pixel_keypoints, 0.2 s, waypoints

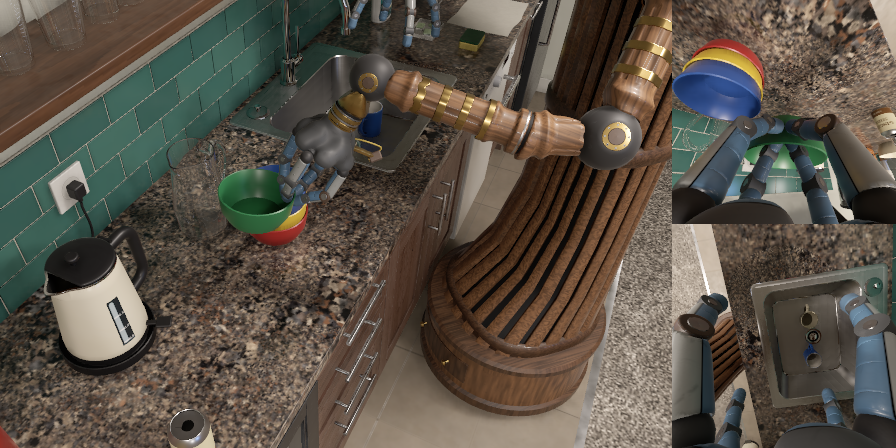R 147 -493 1565, -15 84 52, -20 -54 82, 195, tips 0 -110 179, 109 0 179, 0 109 179, -109 0 179. L -88 -61 1236, -54 69 48, 74 66 -14, 8, tips 0 17 178, 15 2 178, 0 -11 179, -10 0 179. Camera 1012, 1 -73 -69

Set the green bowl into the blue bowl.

R567137500570224500546188500 L492358524464428527457419527t500491495i484497491m500520487r518500488
